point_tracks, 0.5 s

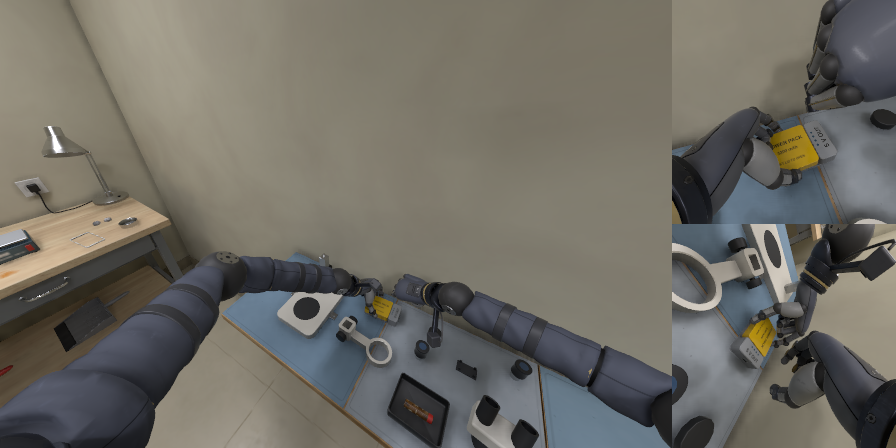R 225 236 708, 27 44 86, -87 -27 41, 22, tips 15 21 124, 15 73 126, 6 43 74, -10 41 66, -21 39 59. L 145 277 764, 39 86 32, -47 49 -74, 42, tips 16 -8 124, 13 -85 125, 6 -45 63, -10 -43 56, -22 -42 51. Camera 677, 0 -84 -55
0: (406.3, 291.1, 0.604)
1: (412.8, 300.5, 0.699)
2: (399.5, 295.0, 0.716)
3: (0.015, 0.021, 0.124)
4: (0.015, 0.073, 0.126)
5: (0.006, 0.043, 0.074)
6: (-0.010, 0.041, 0.066)
7: (-0.021, 0.039, 0.059)
10: (365.1, 276.5, 0.725)
11: (374.4, 311.2, 0.741)
12: (380.4, 297.6, 0.786)
13: (0.016, -0.008, 0.124)
14: (0.013, -0.085, 0.125)
15: (0.006, -0.045, 0.063)
16: (-0.010, -0.043, 0.056)
17: (-0.022, -0.042, 0.051)

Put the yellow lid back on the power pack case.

0: (406.3, 291.2, 0.605)
1: (412.8, 300.5, 0.699)
2: (399.6, 295.1, 0.717)
4: (0.015, 0.072, 0.126)
5: (0.006, 0.043, 0.075)
10: (365.2, 276.2, 0.725)
11: (374.2, 311.5, 0.739)
12: (380.6, 297.0, 0.787)
13: (0.016, -0.006, 0.124)
14: (0.013, -0.088, 0.125)
